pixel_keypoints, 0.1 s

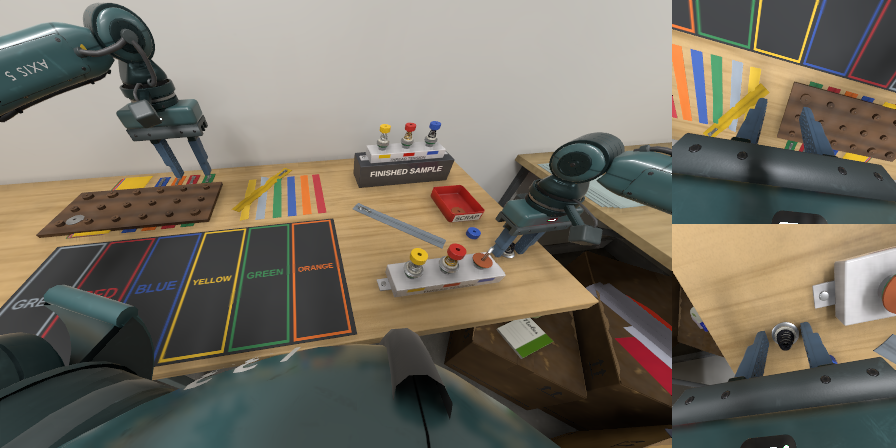R 366 52 473, 1 71 70, -99 11 -10, 42. L -290 -110 452, 1 70 71, -98 13 -12, 43. Base. Head 15 45. Camera 384, 0 -71 -71

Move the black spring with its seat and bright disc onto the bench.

R708467491686530493656536492 L322321501 B500500500
